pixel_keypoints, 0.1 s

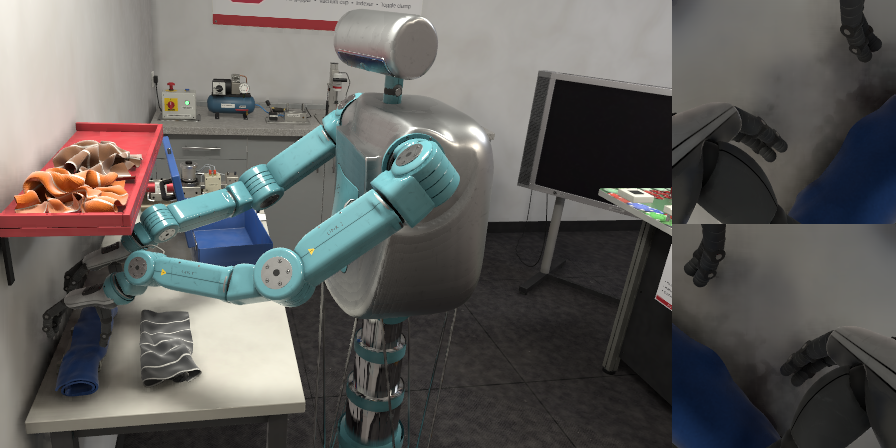R -548 163 1317, -31 91 28, -90 -18 -40, 83, tips 15 -2 124, 21 96 125, 4 96 126. L -518 224 1172, -31 89 34, 95 28 15, 83, tips 15 2 124, 21 -96 125, 4 -96 125. Base. Camera 768, 6 -93 -37

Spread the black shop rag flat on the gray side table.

R269526495283601496234592496i500500500m500500500 L253578495272664496216644495t500500500i500500500m500500500
